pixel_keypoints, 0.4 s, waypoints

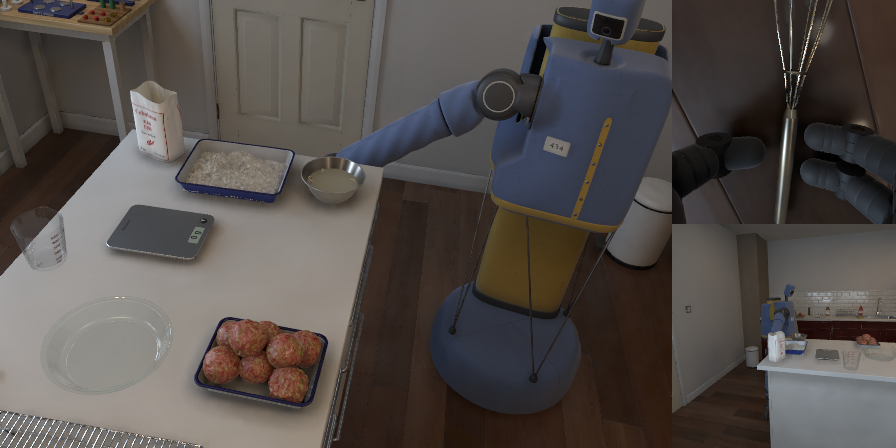R -39 415 2501, -6 77 63, 83 39 -40, 28, tips 0 -26 158, 15 24 160, -15 24 160. Base. Camera 1890, 6 -78 -62

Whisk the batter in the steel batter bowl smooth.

R491621500486647500493653502t500506500i500492500m500492500 B499500500
